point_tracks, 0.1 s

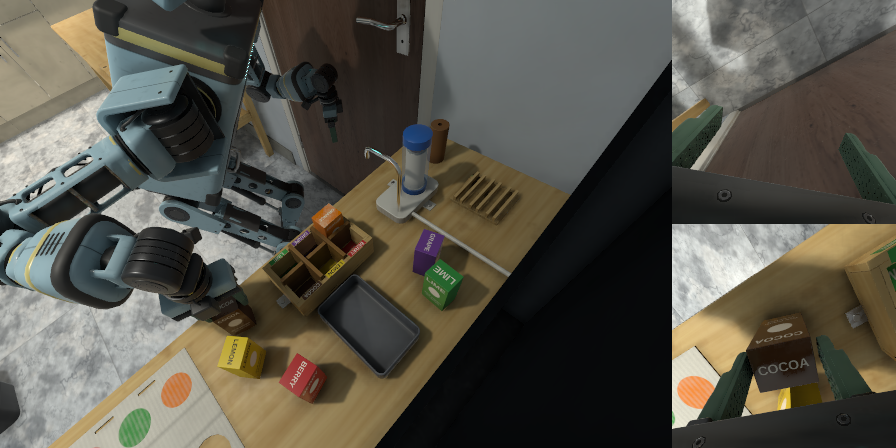R -208 157 590, 12 52 85, 89 -43 14, 60. L -7 -368 1213, 15 57 81, -3 -81 58, 110. Base. Camera 1399, -15 -57 -81
0: (192.4, 283.6, 0.488)
1: (204.3, 316.1, 0.584)
2: (244.2, 296.4, 0.595)
10: (328.0, 100.6, 1.116)
11: (332.7, 117.7, 1.251)
12: (333.7, 139.1, 1.175)
base: (0.000, 0.000, 0.000)

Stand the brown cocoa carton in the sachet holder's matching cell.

0: (192.1, 283.3, 0.487)
1: (204.8, 315.5, 0.584)
2: (243.2, 296.5, 0.594)
10: (327.9, 100.7, 1.116)
11: (332.7, 117.7, 1.251)
12: (333.7, 139.1, 1.175)
